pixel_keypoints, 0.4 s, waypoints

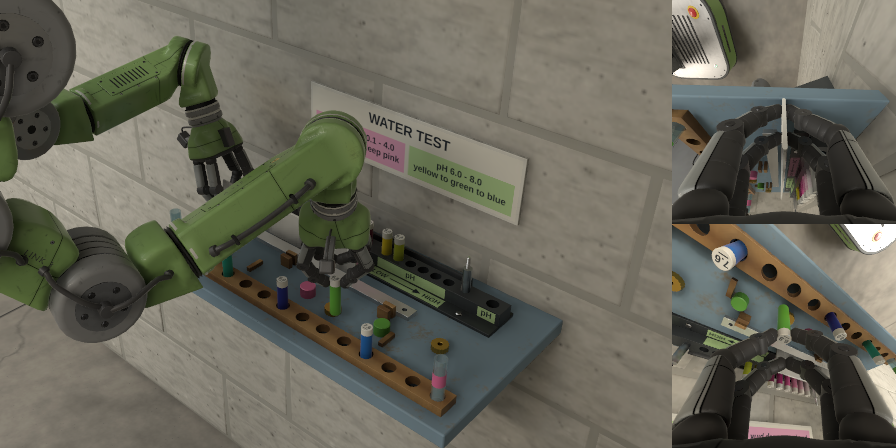R 1 63 1153, 2 60 80, -100 -6 7, 10, tips 19 -13 146, 18 14 146, -18 7 144, -18 -4 143. L -179 -38 1438, 28 91 30, 66 -40 63, 0, tips 18 6 146, 18 -8 146, -18 -7 146, -18 6 146. Base. Camera 770, 1 -84 -54

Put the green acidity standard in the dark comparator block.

R552440553553516550539516548t500512495i500481492m500491496r500509496 L377370501403463500395470500t500481490i500526485m500527483r500472482 B500500500
